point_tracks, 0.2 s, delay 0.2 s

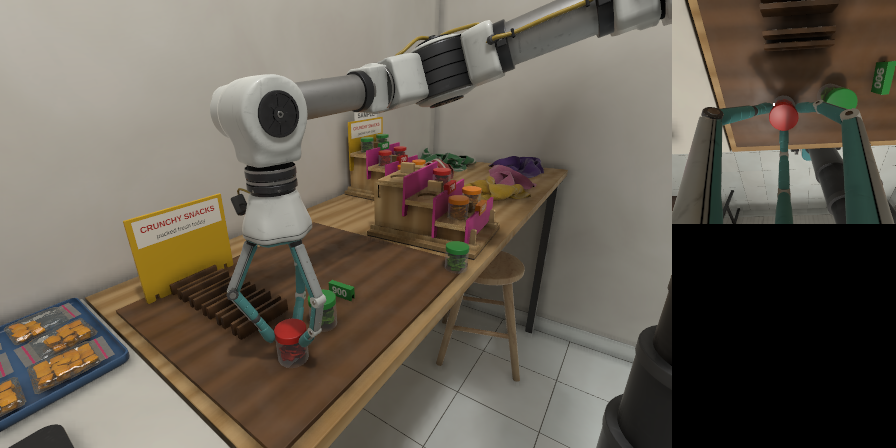R -64 148 496, 6 93 36, 96 -15 25, 40, tips 0 -26 199, 22 13 199, -23 13 199. Base. Camera 370, -6 -93 -36
0: (279.8, 251.7, 0.453)
1: (268.0, 334.1, 0.489)
2: (310.2, 324.3, 0.504)
3: (0.000, -0.026, 0.199)
4: (0.022, 0.013, 0.199)
5: (-0.023, 0.013, 0.199)
base: (0.000, 0.000, 0.000)

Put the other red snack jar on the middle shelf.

0: (279.0, 243.6, 0.449)
1: (272.9, 326.0, 0.487)
2: (304.3, 318.9, 0.498)
3: (0.000, -0.011, 0.194)
4: (0.002, 0.000, 0.192)
5: (-0.003, 0.002, 0.192)
